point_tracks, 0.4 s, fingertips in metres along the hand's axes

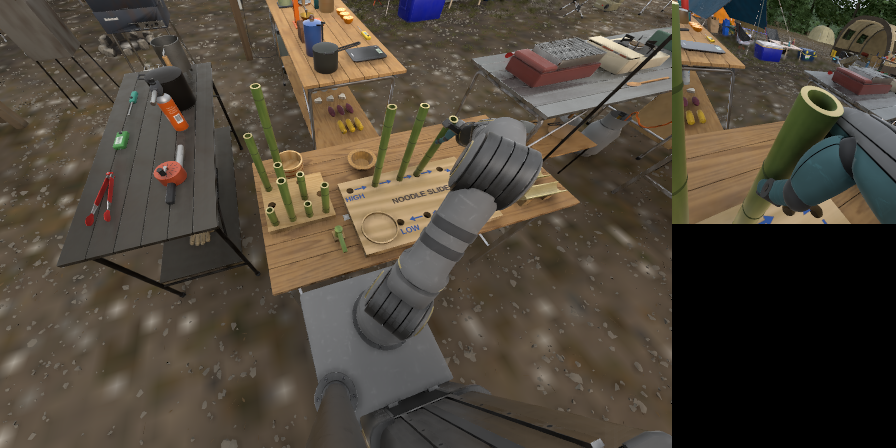R 351 -289 751, -35 9 93, 57 -76 29, 21, tips 13 22 104, 18 54 106, 4 55 105. Base. Head -17 59. Camera 731, 0 -52 -86
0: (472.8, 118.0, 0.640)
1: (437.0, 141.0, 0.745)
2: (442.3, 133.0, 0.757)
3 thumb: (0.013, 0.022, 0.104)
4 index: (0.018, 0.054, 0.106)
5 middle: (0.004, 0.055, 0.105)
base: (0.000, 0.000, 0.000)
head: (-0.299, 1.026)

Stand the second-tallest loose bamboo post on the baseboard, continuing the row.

0: (469.5, 114.1, 0.647)
1: (436.3, 138.3, 0.754)
2: (439.5, 133.6, 0.762)
3 thumb: (0.014, 0.038, 0.099)
4 index: (0.018, 0.043, 0.101)
5 middle: (0.004, 0.050, 0.103)
head: (-0.296, 1.027)
